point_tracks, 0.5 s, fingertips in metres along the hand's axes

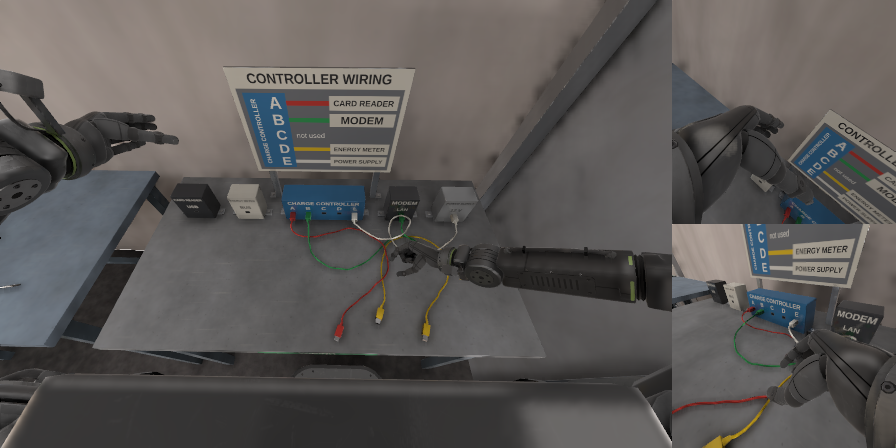R 159 109 628, -64 58 50, -29 -79 54, 18, tips 12 18 105, 13 61 106, 5 36 62, -8 34 55, -18 33 50. L -287 -152 389, 65 -25 72, 72 50 -48, 81, tips 13 10 103, 18 -89 104, 3 -89 105, -11 -90 102, -24 -88 86. Base. Camera 664, 0 -57 -82
0: (434.7, 239.4, 0.568)
1: (398.9, 271.1, 0.617)
2: (392.6, 258.3, 0.638)
3 thumb: (0.012, 0.018, 0.105)
4 index: (0.013, 0.061, 0.106)
5 middle: (0.005, 0.036, 0.062)
6 ring: (-0.008, 0.034, 0.055)
7 little: (-0.018, 0.033, 0.050)
10: (45.9, 125.8, 0.303)
11: (170.2, 139.2, 0.365)
12: (147.3, 120.0, 0.414)
13 thumb: (0.013, 0.010, 0.103)
14 index: (0.018, -0.089, 0.104)
15 middle: (0.003, -0.089, 0.105)
16 ring: (-0.011, -0.090, 0.102)
17 little: (-0.024, -0.088, 0.086)
base: (0.000, 0.000, 0.000)

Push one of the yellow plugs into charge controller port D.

0: (424.9, 240.4, 0.577)
1: (399.4, 279.7, 0.615)
2: (388.7, 268.6, 0.633)
4 index: (0.013, 0.060, 0.106)
5 middle: (0.005, 0.036, 0.063)
7 little: (-0.017, 0.033, 0.050)
10: (45.6, 125.9, 0.303)
11: (170.0, 139.3, 0.365)
12: (147.2, 120.1, 0.413)
